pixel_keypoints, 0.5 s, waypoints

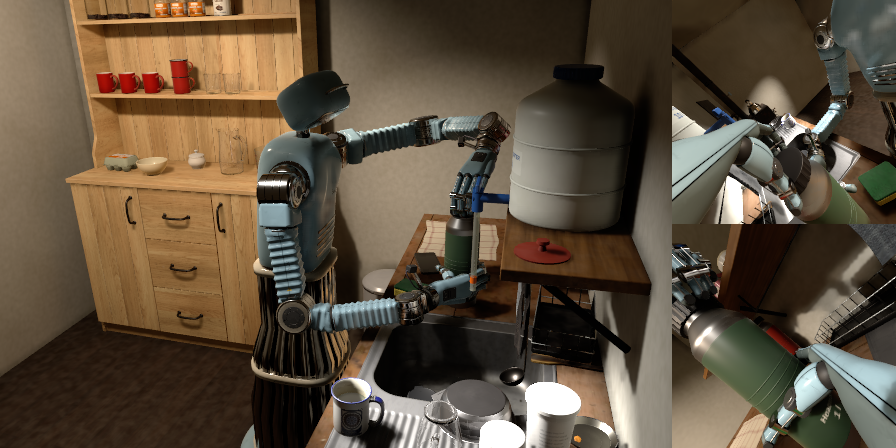R 345 124 1602, 1 -35 93, 100 -7 -3, 91, tips 16 35 129, 25 142 127, 7 142 128, -11 143 122, -27 150 107. L 348 -48 1531, 3 94 35, 53 -31 79, 74, tips 16 -44 128, 25 -134 127, 6 -134 127, -11 -128 122, -28 -131 106. Camera 795, -3 -94 -35

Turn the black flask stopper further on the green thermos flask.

R629594502604567501637563502t498513501i500485502m500492500r500495500l500499501 L629408501634465503620481498t500506499i500494500m500493500r500494500l500494500
